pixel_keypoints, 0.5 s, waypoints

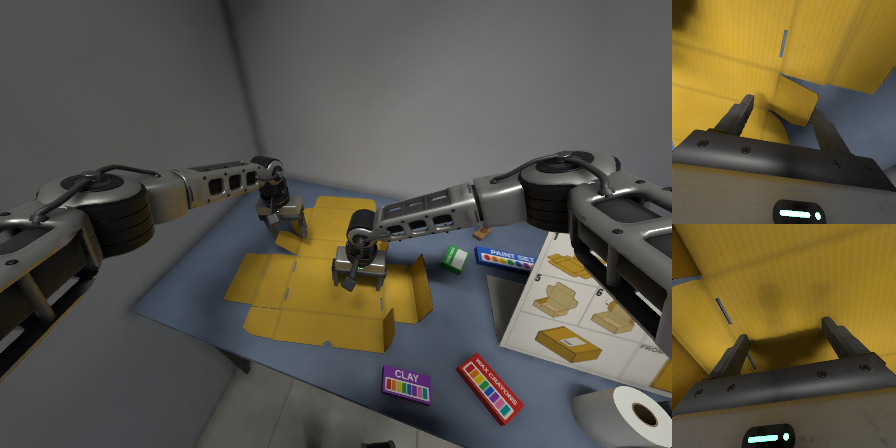R 56 157 593, 0 71 70, -99 -9 9, 100. L -135 27 653, 11 71 70, -99 1 14, 80. Base. Head -4 45. Camera 542, 0 -71 -70

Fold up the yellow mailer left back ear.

R523549511541593510500586508 L459460473463510471483508472 B500500500
